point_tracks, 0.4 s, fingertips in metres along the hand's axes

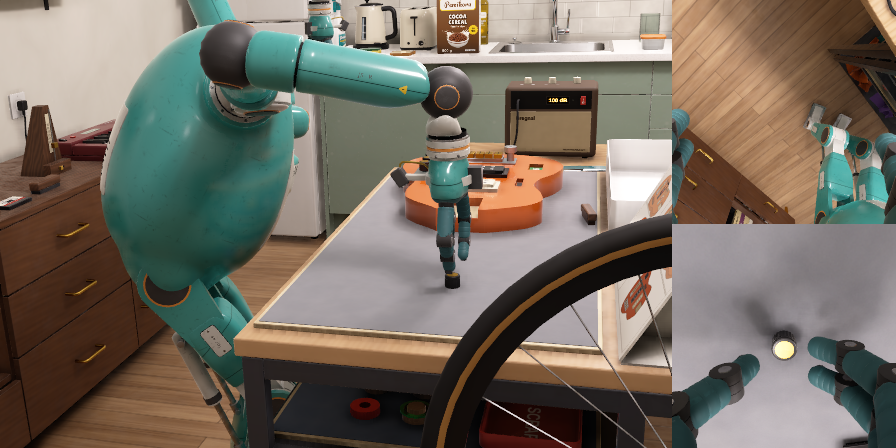R 167 45 1231, 8 95 31, 29 -32 90, 34, tips 0 -26 145, 12 25 147, -12 25 147. L -34 -389 2219, 5 96 29, 50 23 -84, 126, tips 0 75 145, 12 -74 147, -12 -74 147. Base. Camera 1324, -4 -96 -29
0: (448.0, 173.8, 1.194)
1: (448.0, 261.3, 1.207)
2: (454.3, 248.1, 1.256)
3 thumb: (0.000, -0.026, 0.145)
4 index: (0.012, 0.025, 0.147)
5 middle: (-0.012, 0.025, 0.147)
10: (319.4, 25.0, 2.185)
11: (335.8, 74.9, 2.158)
12: (308.5, 70.3, 2.281)
13 thumb: (0.000, 0.075, 0.145)
14 index: (0.012, -0.074, 0.147)
15 middle: (-0.012, -0.074, 0.147)
base: (0.000, 0.000, 0.000)

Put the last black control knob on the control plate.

0: (450.6, 188.0, 1.200)
1: (448.7, 274.0, 1.217)
2: (454.3, 261.5, 1.260)
3 thumb: (0.000, -0.025, 0.145)
4 index: (0.012, 0.023, 0.147)
5 middle: (-0.012, 0.024, 0.147)
10: (319.4, 25.0, 2.185)
11: (335.8, 74.8, 2.158)
12: (308.6, 70.2, 2.280)
